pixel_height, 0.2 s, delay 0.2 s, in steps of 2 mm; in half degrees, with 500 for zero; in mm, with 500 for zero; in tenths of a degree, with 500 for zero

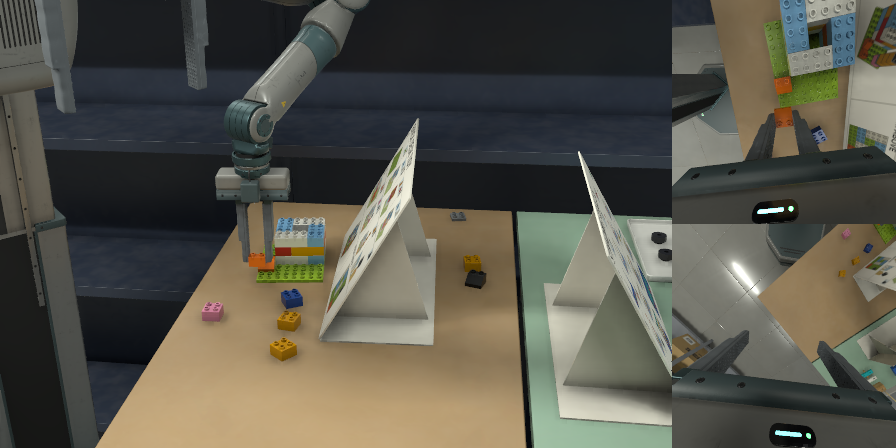R -208 228 865, 0 100 0, 83 0 56, 128. L -164 720 1497, 0 100 0, 100 0 -6, 31. Base. Camera 1604, -1 40 91, 100 2 0

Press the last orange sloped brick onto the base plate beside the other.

R133087688 L263254436501496500490 B500500500
